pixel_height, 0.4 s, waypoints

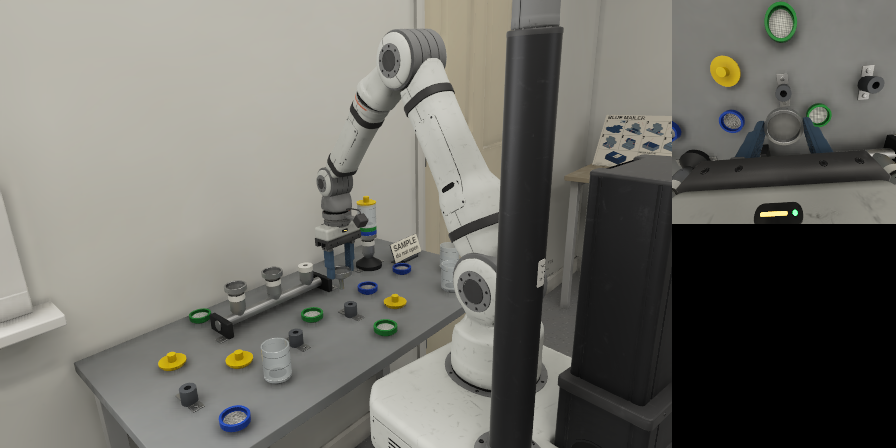R -17 471 1112, 0 100 -1, -72 0 -69, 53. Base. Camera 585, -2 30 95, 100 6 0

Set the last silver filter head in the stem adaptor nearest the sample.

R303237165500500500490 B500500500
